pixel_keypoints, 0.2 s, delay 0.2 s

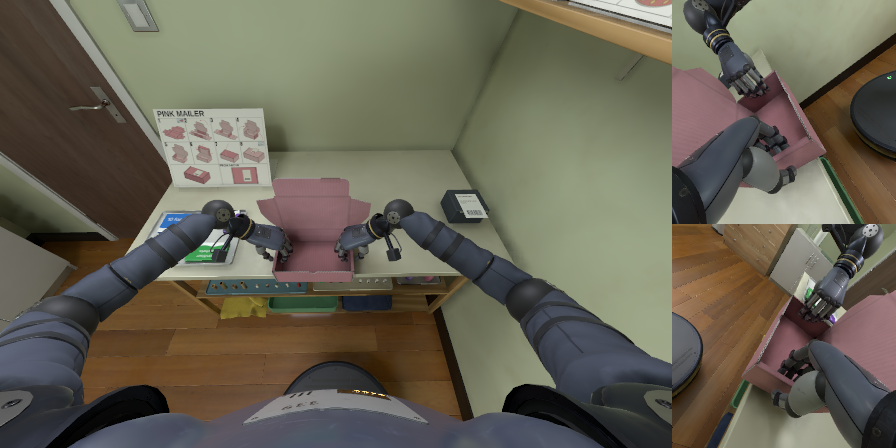R 48 105 695, 0 62 79, -100 -3 2, 21, tips 15 29 124, 21 64 125, 4 66 125, -12 65 121, -28 66 109. L -183 106 695, 0 61 79, -100 3 -3, 22, tips 15 -29 124, 21 -64 125, 4 -67 125, -13 -65 121, -28 -66 109. Base. Head 0 52. Camera 1450, 0 -62 -79

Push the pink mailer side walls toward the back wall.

R517516499519549500510549499t500505500i500492500m500492500r500492500l500490500 L431516500436549500445549500t500496500i500508500m500508500r500508500l500509500 B500500500 E500500
